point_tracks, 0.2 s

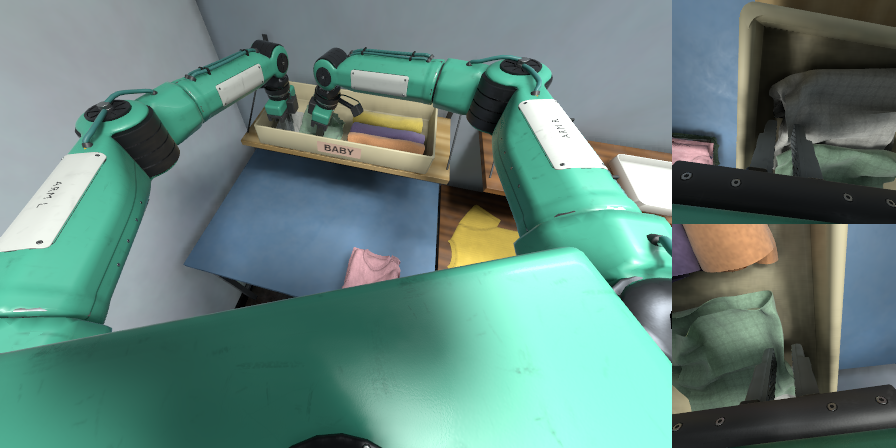R -52 -287 725, -21 41 89, -24 86 -45, 17. L -153 -306 736, 5 48 87, 28 -85 45, 17. Base. Camera 856, 0 -50 -87
0: (325.1, 101.4, 0.618)
1: (320.5, 130.4, 0.734)
2: (317.3, 138.3, 0.717)
10: (278.4, 94.0, 0.631)
11: (290.5, 126.4, 0.744)
12: (286.3, 133.7, 0.728)
base: (0.000, 0.000, 0.000)

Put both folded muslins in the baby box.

0: (326.1, 94.7, 0.601)
1: (321.2, 124.7, 0.717)
2: (318.0, 132.9, 0.701)
10: (275.7, 87.4, 0.613)
11: (289.3, 120.5, 0.728)
12: (285.0, 128.3, 0.712)
